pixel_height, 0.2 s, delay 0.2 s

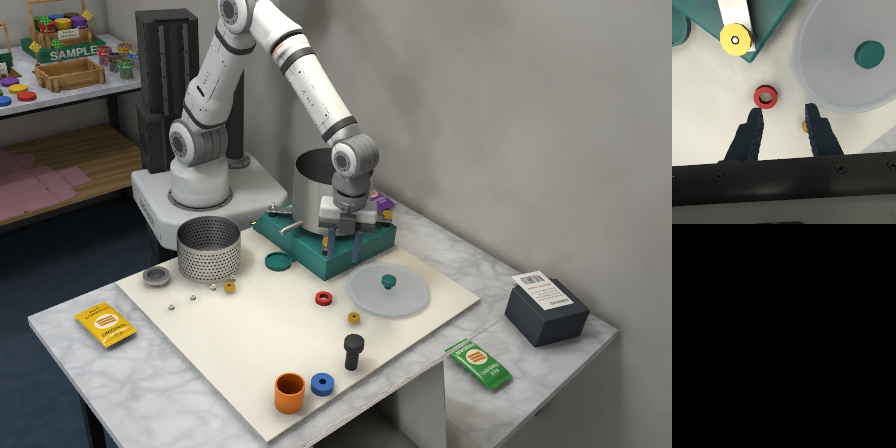R 80 749 1039, -1 100 -2, 100 1 -6, 40. Base. Camera 872, 5 55 84, 100 -9 0

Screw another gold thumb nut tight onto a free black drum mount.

R353291077476499501500 B500500500
